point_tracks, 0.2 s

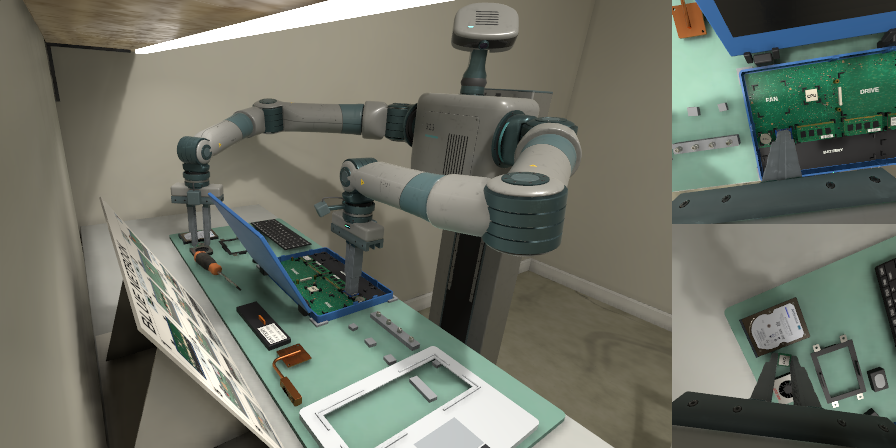R -385 50 1096, -6 94 34, 100 3 7, 23. L 36 144 871, -6 94 34, -56 -31 77, 0. Base. Camera 462, 6 -94 -34
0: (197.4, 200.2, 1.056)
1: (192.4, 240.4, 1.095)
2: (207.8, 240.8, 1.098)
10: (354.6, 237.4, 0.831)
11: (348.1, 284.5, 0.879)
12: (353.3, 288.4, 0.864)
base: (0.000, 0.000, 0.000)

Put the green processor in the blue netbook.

0: (197.1, 198.8, 1.054)
1: (196.3, 239.1, 1.094)
2: (203.5, 239.3, 1.095)
10: (354.5, 238.8, 0.832)
11: (348.1, 285.7, 0.881)
12: (353.2, 289.6, 0.865)
